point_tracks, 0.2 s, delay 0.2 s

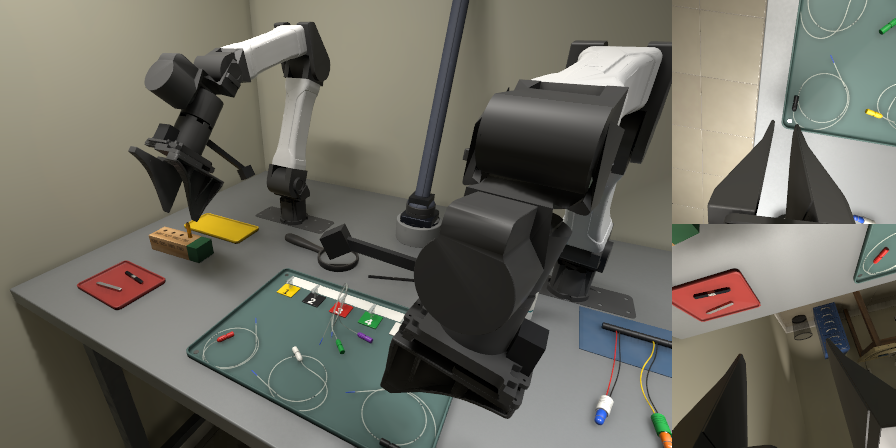R -264 -24 657, -34 93 -17, 83 21 -52, 75. L 56 144 368, -21 87 44, 54 -27 80, 18. Camera 422, -1 -89 -46
0: (208.6, 146.6, 0.677)
1: (164.7, 204.0, 0.681)
2: (199.2, 214.5, 0.632)
10: (434.0, 271.6, 0.314)
11: (401.2, 362.1, 0.383)
12: (384.4, 385.5, 0.352)

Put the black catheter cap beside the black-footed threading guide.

0: (208.3, 146.5, 0.677)
1: (164.1, 203.7, 0.681)
2: (199.0, 214.5, 0.633)
10: (423.8, 324.2, 0.330)
11: (403.2, 393.1, 0.408)
12: (388.9, 421.9, 0.378)
